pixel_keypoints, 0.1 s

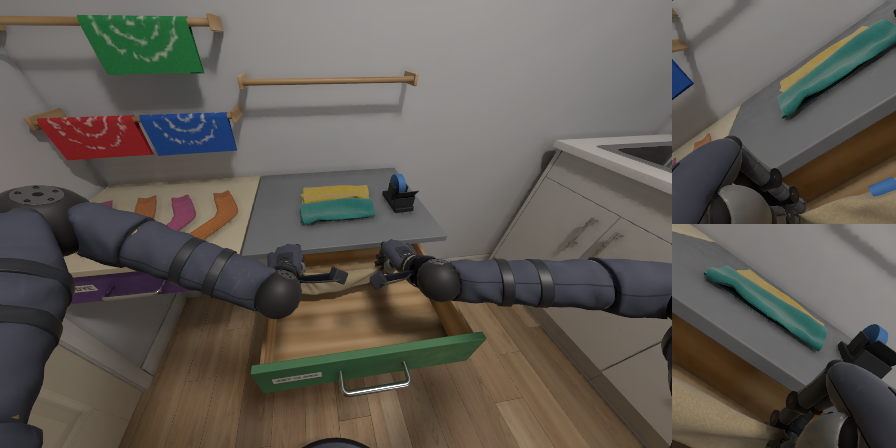R 124 116 608, -14 54 83, -15 -84 52, 0, tips 15 39 125, 24 49 125, 6 47 125, -10 41 60, -21 40 54. L -95 120 573, 0 52 86, 19 84 -51, 0, tips 15 -44 125, 26 -50 126, 5 -46 125, -10 -43 56, -22 -42 51. Base. Head 0 39. Camera 1258, 0 -78 -63

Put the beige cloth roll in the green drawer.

R559539512544572512543562511t500506499i499496498m500499499r500500499l500500500 L455547514463579513462568512t502483493i496510496m500506497r500500500l500500500 B500500500
